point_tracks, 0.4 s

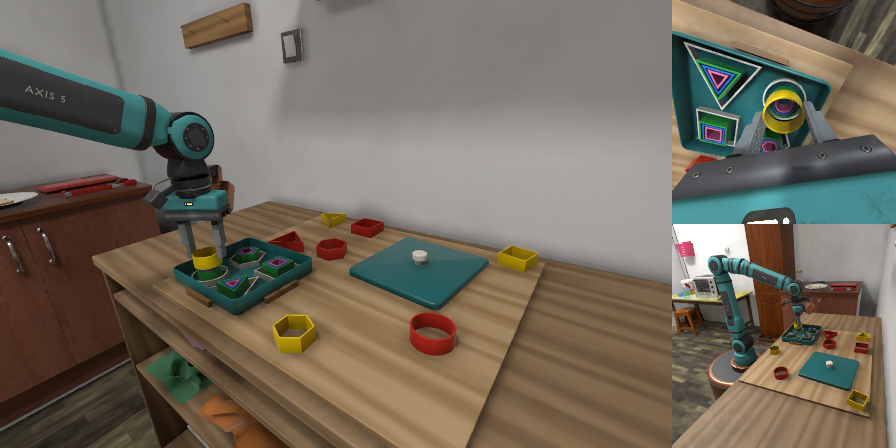R -261 55 659, 5 94 35, -99 0 15, 54. Base. Camera 340, -5 -94 -34
0: (193.3, 192.5, 0.618)
1: (222.6, 250.5, 0.654)
2: (188.5, 250.1, 0.665)
base: (0.000, 0.000, 0.000)

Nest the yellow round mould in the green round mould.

0: (195.6, 201.5, 0.624)
1: (223.4, 258.8, 0.660)
2: (190.6, 257.9, 0.671)
